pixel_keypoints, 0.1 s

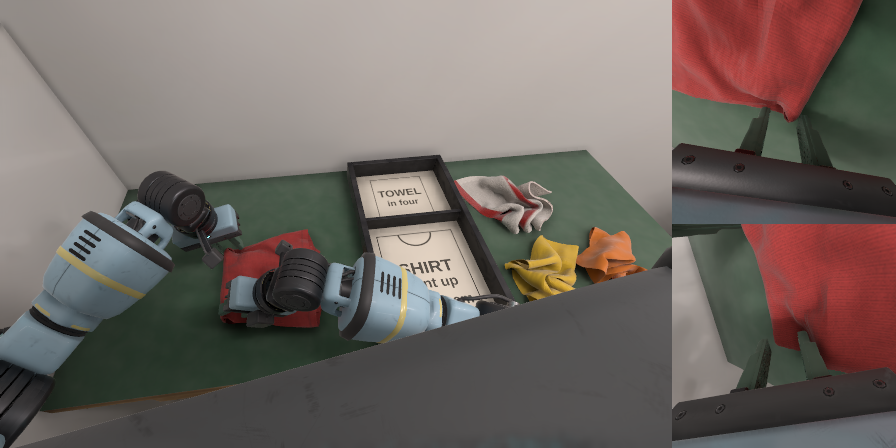R -188 162 579, -67 39 64, 74 27 61, 34. L -230 49 662, 10 42 90, -96 29 -3, 34. Base. Head -15 52. Camera 1398, 0 -61 -79

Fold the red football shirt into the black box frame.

R440594473390616473420622480 L365489483379533484403520490 B500500500
